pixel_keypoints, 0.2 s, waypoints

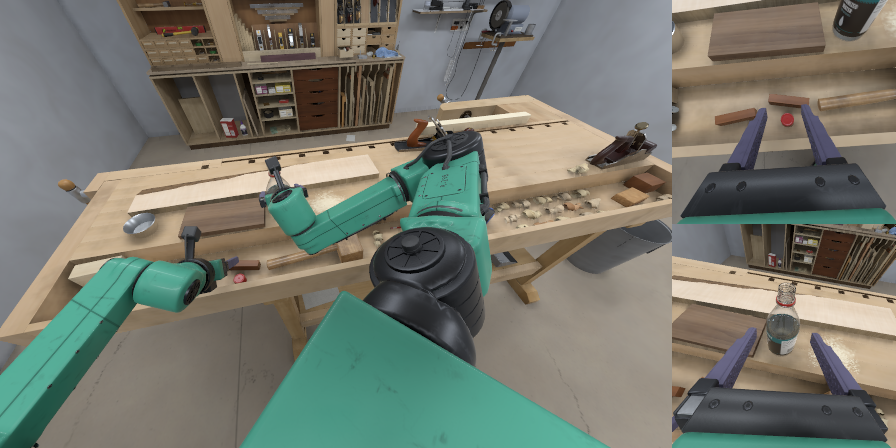R -151 -90 611, -31 -29 90, 93 -27 24, 80. L -291 100 576, -15 1 99, 97 -17 15, 50. Camera 1484, 0 -65 -76

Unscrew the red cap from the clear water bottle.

R449460450426454459463441460 L362575454399548462369556462
